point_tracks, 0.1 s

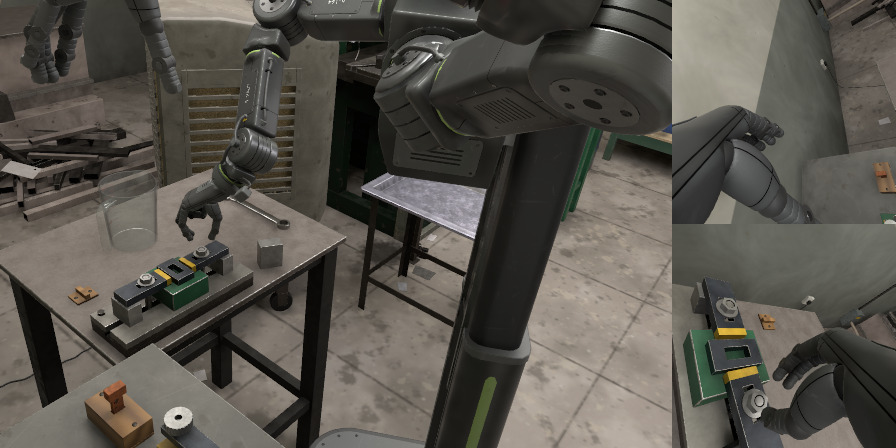R -258 20 1145, -8 85 52, -100 -7 -4, 26, tips 13 20 104, 20 58 105, 5 59 105, -8 34 56, -18 33 50. L -183 -124 493, -8 85 52, 98 15 -10, 81, tips 13 10 103, 18 -89 104, 3 -90 105, -11 -90 102, -24 -88 86. Base. Camera 1548, 8 -85 -52
0: (197.2, 177.6, 1.082)
1: (212.1, 234.2, 1.146)
2: (187.7, 232.5, 1.144)
3: (0.013, 0.020, 0.104)
4: (0.020, 0.058, 0.105)
5: (0.005, 0.059, 0.105)
6: (-0.008, 0.034, 0.056)
7: (-0.018, 0.033, 0.050)
10: (92.9, -90.6, 0.430)
11: (170.7, 80.9, 0.488)
12: (55.4, 65.2, 0.498)
13: (0.013, 0.010, 0.103)
14: (0.018, -0.089, 0.104)
15: (0.003, -0.090, 0.105)
16: (-0.011, -0.090, 0.102)
17: (-0.024, -0.088, 0.086)
base: (0.000, 0.000, 0.000)

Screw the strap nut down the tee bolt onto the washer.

0: (197.6, 180.2, 1.086)
1: (212.2, 235.1, 1.153)
2: (187.2, 236.1, 1.143)
4: (0.020, 0.059, 0.105)
6: (-0.008, 0.034, 0.055)
7: (-0.017, 0.032, 0.049)
10: (93.1, -90.7, 0.430)
11: (170.9, 80.8, 0.488)
12: (55.6, 65.1, 0.498)
